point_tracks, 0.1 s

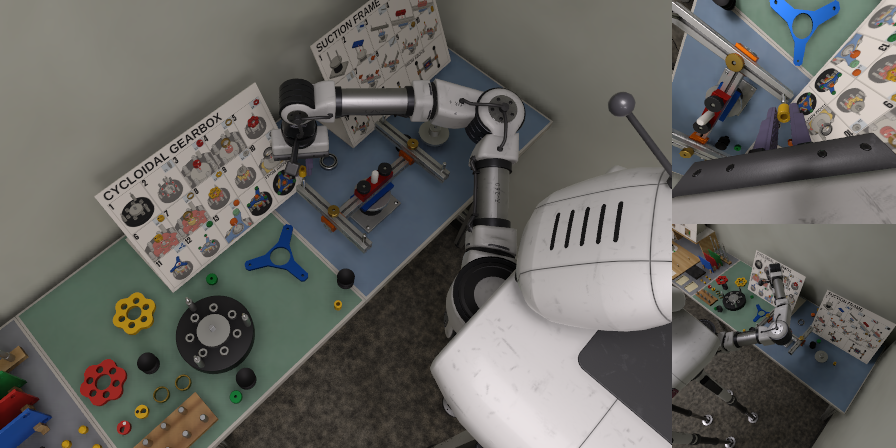R -73 -117 1196, -1 46 89, -99 8 -6, 17. Base. Camera 1227, 1 -45 -89
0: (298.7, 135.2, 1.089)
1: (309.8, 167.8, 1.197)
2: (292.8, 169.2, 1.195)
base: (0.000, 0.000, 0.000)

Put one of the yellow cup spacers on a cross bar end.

0: (299.2, 138.4, 1.105)
1: (306.3, 170.4, 1.213)
2: (297.1, 171.1, 1.212)
